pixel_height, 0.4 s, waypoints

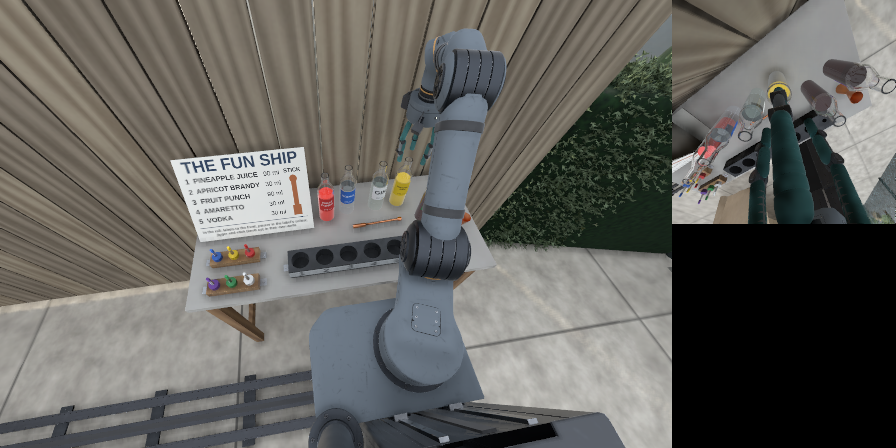R 248 585 646, 1 100 -1, 95 0 30, 70. Camera 839, 0 84 54, 100 0 0

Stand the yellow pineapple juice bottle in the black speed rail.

R409158234501500500460
